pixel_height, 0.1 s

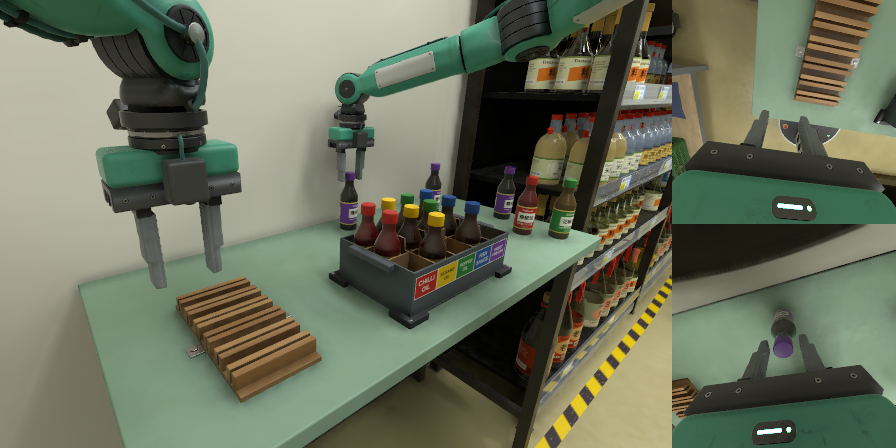R 40 210 927, -1 100 0, 82 1 57, 44. L -148 172 334, 0 100 0, 78 0 62, 44. Base. Camera 353, 1 35 94, 100 -2 0

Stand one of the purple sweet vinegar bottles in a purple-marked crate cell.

R349175143500500500474 L186265182 B500500500
